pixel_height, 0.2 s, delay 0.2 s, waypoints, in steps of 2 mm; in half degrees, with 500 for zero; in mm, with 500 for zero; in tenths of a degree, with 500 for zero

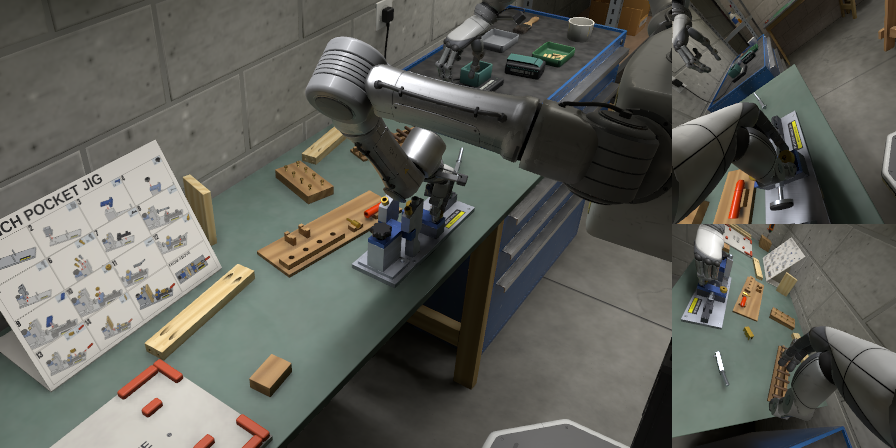R 315 749 1664, 0 100 0, -93 0 -37, 51, tips 13 17 134, 25 85 136, 7 85 135, -11 44 71. L 222 883 1253, -1 100 0, -45 0 -89, 9, tips 16 -32 134, 17 -67 135, 7 -47 75, -11 -44 67. Base. Camera 1806, 0 59 81, 100 0 0

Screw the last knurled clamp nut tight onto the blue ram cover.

R459075528499501500501t500499500i500500500m500500500r500500500 L437210462499606499491t502479493i503518494m500500495r500499495 B500500500
